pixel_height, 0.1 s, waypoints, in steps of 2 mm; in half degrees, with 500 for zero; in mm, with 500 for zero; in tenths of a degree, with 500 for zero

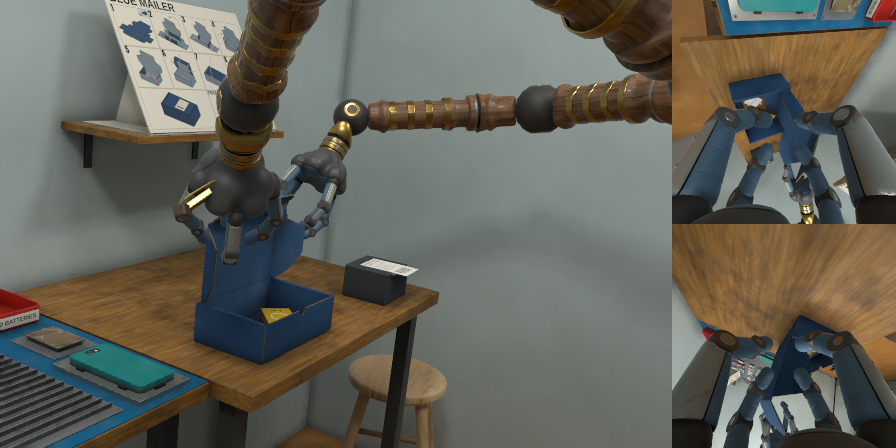R -58 334 1486, -37 80 -47, 65 -14 -75, 51, tips 0 -35 179, 35 0 179, -1 35 178, -35 0 179. L -144 284 1123, -12 80 59, -98 2 -22, 51, tips 0 36 179, 35 0 179, 0 -35 179, -35 0 179. Base. Camera 1309, 2 21 98, 99 -11 0

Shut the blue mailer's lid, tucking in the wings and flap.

R288222487500501500501i500499499m500500500r500500500 L223237510500504498501t500501499i500500500m500500499r500501499 B500500500
